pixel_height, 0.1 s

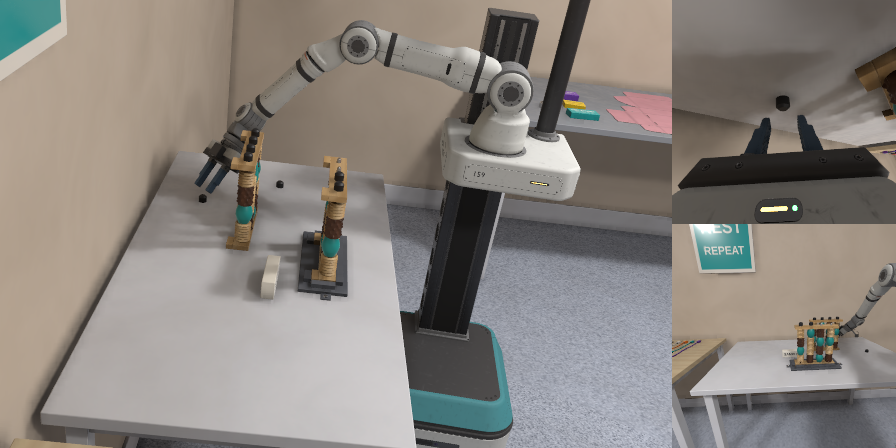R -252 870 1832, -46 74 -49, 73 0 -69, 38. Base. Camera 916, 6 46 89, 99 -12 0

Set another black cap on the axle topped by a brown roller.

R203192024500500500500
